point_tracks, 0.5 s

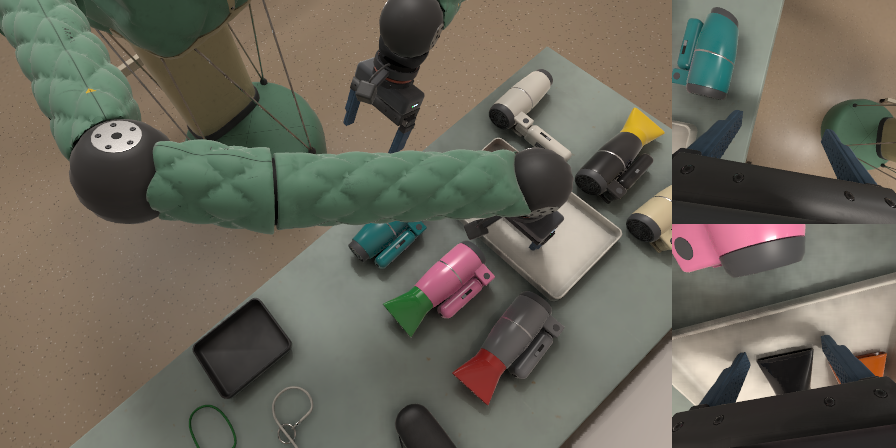R 307 0 783, 23 26 94, -65 -68 35, 88. L 61 -154 793, -21 61 76, -66 -67 35, 98. Camera 1574, -11 -37 -92
0: (523.4, 201.9, 0.670)
1: (537.1, 244.7, 0.764)
2: (488.3, 202.1, 0.802)
10: (390.7, 76.7, 0.701)
11: (347.2, 115.5, 0.813)
12: (393.3, 155.8, 0.772)

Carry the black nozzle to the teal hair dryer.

0: (523.5, 201.8, 0.670)
1: (527.0, 235.6, 0.771)
2: (497.9, 210.2, 0.794)
10: (390.7, 76.8, 0.701)
11: (347.3, 115.7, 0.813)
12: (393.4, 155.9, 0.772)
